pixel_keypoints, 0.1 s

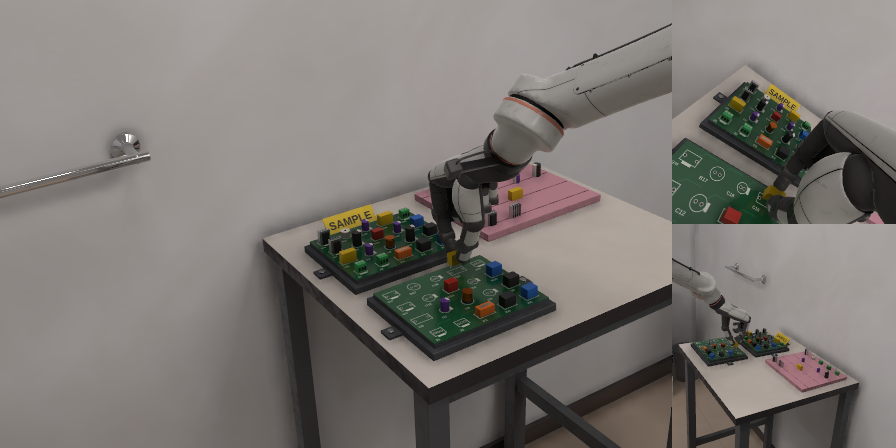R 187 37 1236, 6 87 48, -44 -41 80, 0, tips 22 54 176, 24 81 178, 9 64 89, -14 60 80, -31 59 73. Base. Camera 654, -8 -89 -44

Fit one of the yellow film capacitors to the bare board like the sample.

R622434503624544502617535502t502516494i502485495m500500500r500500500l501499500 B500500500
